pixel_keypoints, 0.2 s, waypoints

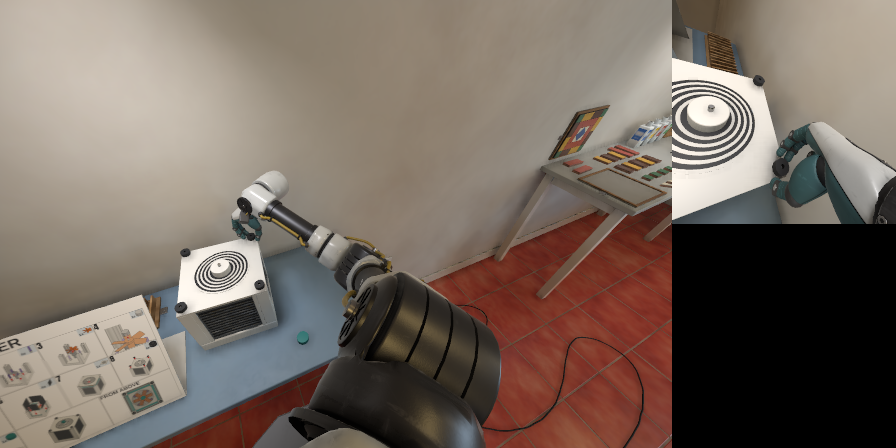R -266 37 808, 1 74 67, -93 -23 27, 30, tips 15 24 124, 24 70 125, 7 69 125, -10 40 66, -21 40 59. Base. Head -64 42. Camera 795, 0 -74 -67

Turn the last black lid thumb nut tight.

R405470501424516509405516491t500500500i500501500m500500500r500500500l500500500 B500500500 E501500
